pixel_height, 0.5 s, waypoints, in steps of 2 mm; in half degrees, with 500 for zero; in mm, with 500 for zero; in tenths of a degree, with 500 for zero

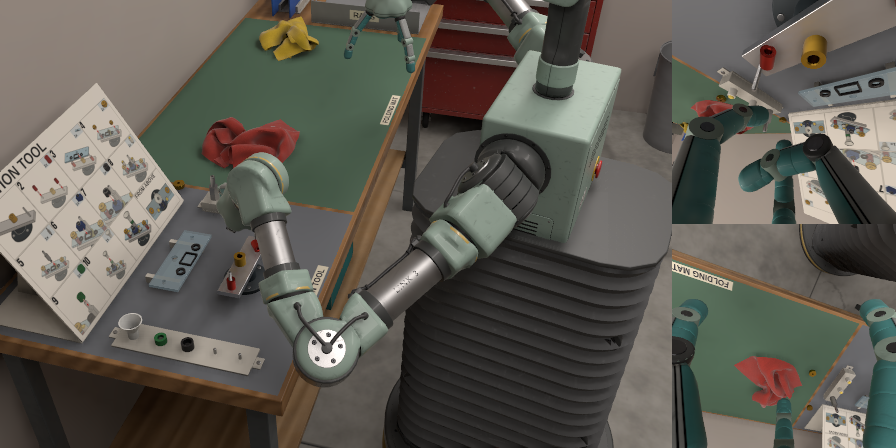R 106 725 1490, 0 100 0, -45 0 -90, 142, tips 0 -82 147, 71 41 147, -71 41 147. L -184 865 1095, -26 76 59, -42 46 -78, 36, tips 0 -28 102, 22 -12 146, -22 -12 146. Base. Camera 1784, 0 63 78, 100 0 0

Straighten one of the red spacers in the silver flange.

R386051529 L257238437554441453499t500500500i500500500m500500500 B500500500
